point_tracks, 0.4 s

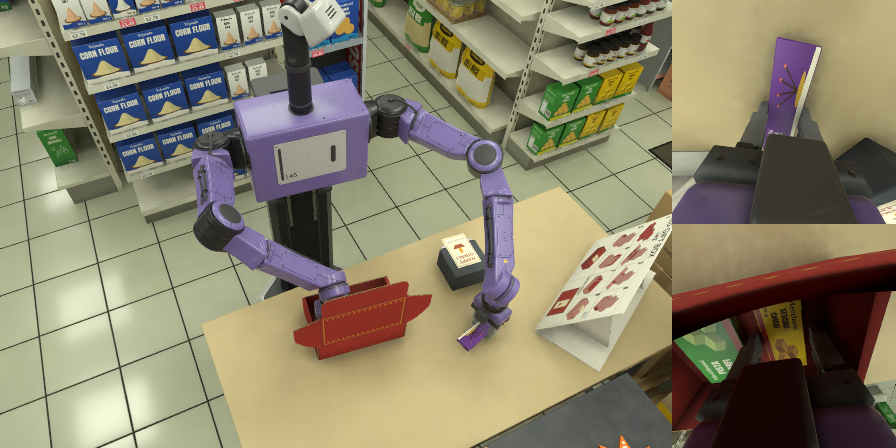R -6 290 1527, 1 64 77, -96 22 -17, 68. L 421 291 1524, 1 64 77, -62 -60 51, 43. Base. Camera 2181, -1 -64 -77
0: (332.1, 302.9, 1.435)
1: (347.6, 321.2, 1.535)
2: (317.7, 329.0, 1.520)
10: (492.2, 303.3, 1.432)
11: (474.9, 317.7, 1.540)
12: (491.8, 333.3, 1.508)
base: (0.000, 0.000, 0.000)

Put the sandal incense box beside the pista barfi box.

0: (329.2, 282.7, 1.357)
1: (345.6, 303.3, 1.456)
2: (315.3, 311.8, 1.441)
10: (493.8, 280.3, 1.366)
11: (476.7, 297.9, 1.472)
12: (492.2, 311.9, 1.444)
